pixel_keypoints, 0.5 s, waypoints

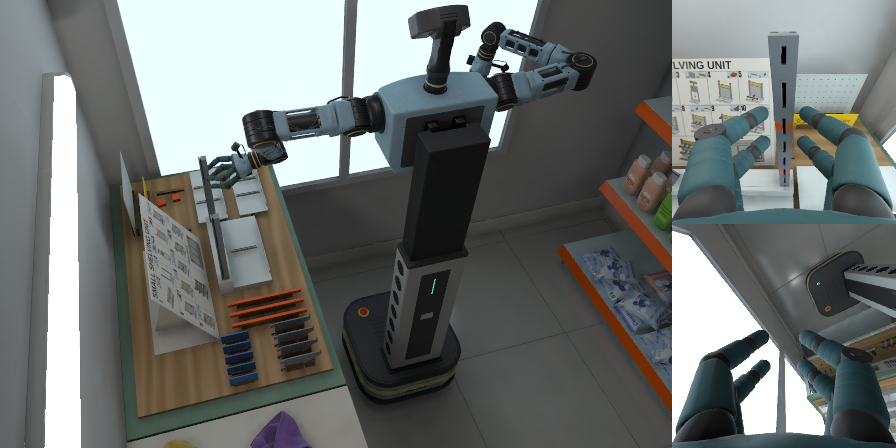R 491 -487 2205, -15 66 74, -23 70 -67, 30, tips 19 -23 131, 19 24 131, -19 23 131, -19 -24 131. L -400 -152 1976, -93 37 -1, -28 -69 66, 31, tips 19 23 131, 19 -24 131, -19 -23 131, -19 23 131. Base. Camera 1611, 2 -68 -73

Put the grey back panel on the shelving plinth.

R646255500635290502634304498t500500500i500500500m500500500r500500500 L422401500387415499389427502t500500500i500500501m500499500r500500500 B500500500
